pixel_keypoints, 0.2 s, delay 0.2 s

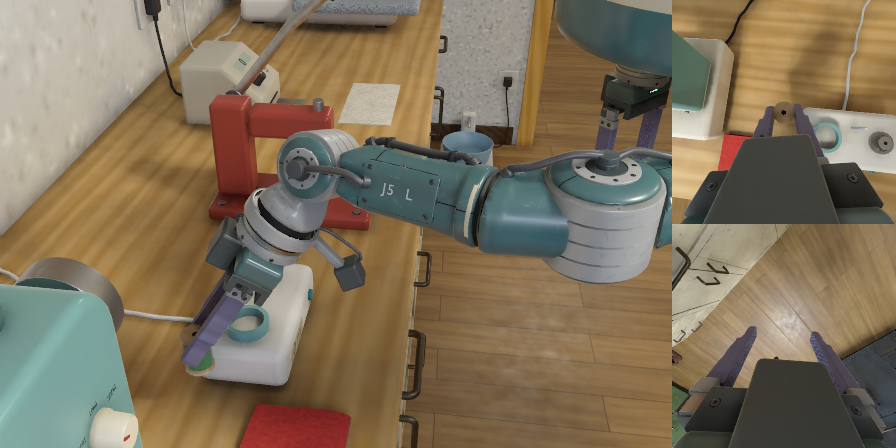R 379 -65 963, 2 84 54, 81 -33 49, 80. L -136 113 704, -54 71 45, -2 -54 84, 28. Camera 572, -2 -84 -54

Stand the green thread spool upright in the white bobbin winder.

R798301500 L460452547403563539399598550
